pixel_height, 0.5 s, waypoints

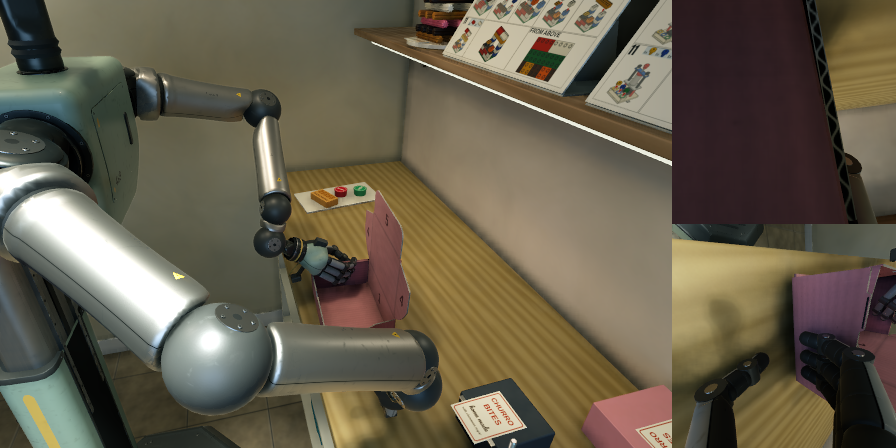R 89 698 578, -13 76 64, -14 -66 74, 35, tips 0 -26 144, 23 26 146, 0 26 147, -23 27 147. L 35 664 920, 82 50 27, -20 -19 96, 6, tips 0 16 144, 23 -11 146, 0 -8 145, -23 3 139. Base. Camera 730, 0 50 86, 100 0 0

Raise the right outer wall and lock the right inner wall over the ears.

R375364032519500503503t500498500i500500500m500500500r500502500 L348269056500501503494t500490496i500503499m500503499r500491505 B500500499
